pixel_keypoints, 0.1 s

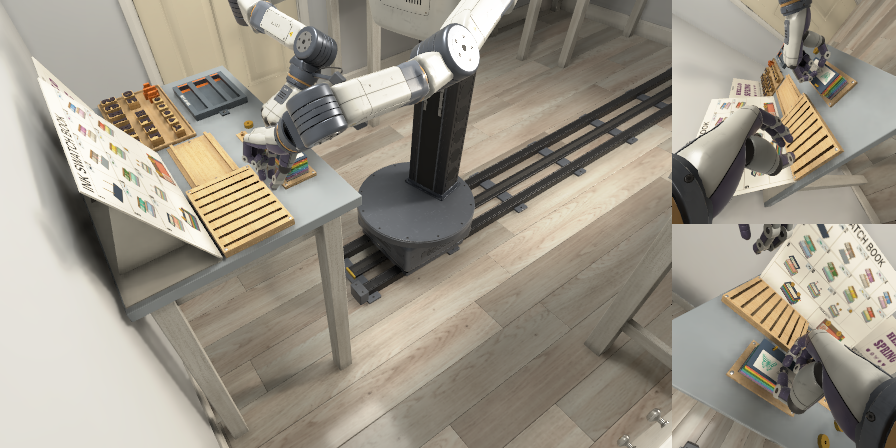R -112 -177 1020, 2 71 70, -79 44 -42, 3, tips 18 34 106, 18 59 108, 7 44 67, -10 41 59, -21 40 54. L -121 -85 823, -25 72 64, 54 66 -53, 13, tips 15 -33 125, 24 -60 125, 7 -61 126, -10 -40 66, -21 -39 60. Base. Camera 1467, -6 -69 -72

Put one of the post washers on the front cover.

R444311492453380491446384494t500501499i500498498m500500500r500500500l500501499 L446346500439439498429421502t500500500r500500500l500500500 B500500500
